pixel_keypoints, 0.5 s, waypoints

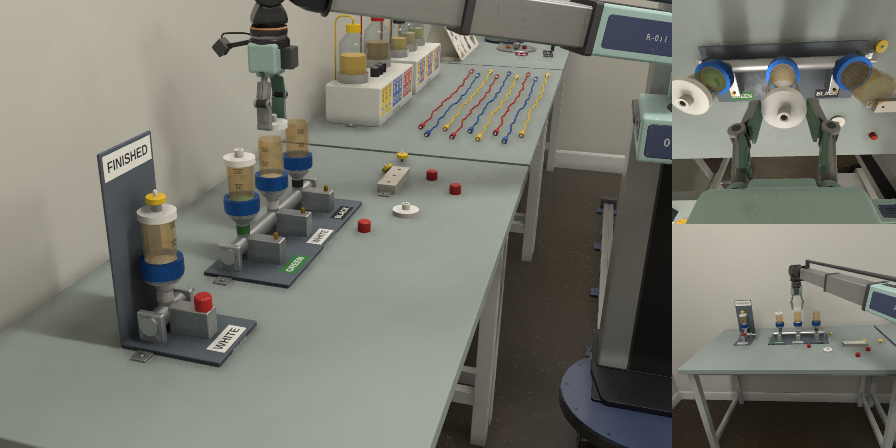R -112 -186 1344, 0 92 38, 32 -36 88, 52. Base. Camera 560, 0 -93 -38

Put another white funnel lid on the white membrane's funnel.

R430251504425360505439345502 B500500500
